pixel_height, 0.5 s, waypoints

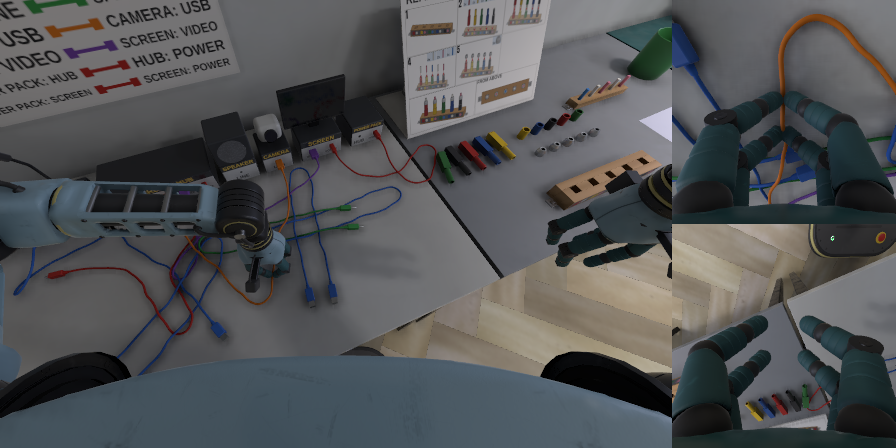R 369 379 172, 0 100 0, -100 0 0, 27, tips 19 -21 131, 19 21 131, -19 21 131, -19 -21 131. L -138 546 210, 0 100 0, -100 0 2, 0, tips 19 7 132, 19 -9 132, -19 -6 131, -19 4 131. Base. Head 0 60. Camera 568, 0 87 50, 100 0 0

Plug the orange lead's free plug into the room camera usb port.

R573249189500500500501t500500500i500501500m500500501r500500500 L252224128500505500501t500464474i500547457m500543459r500458459 B500500500 E500499
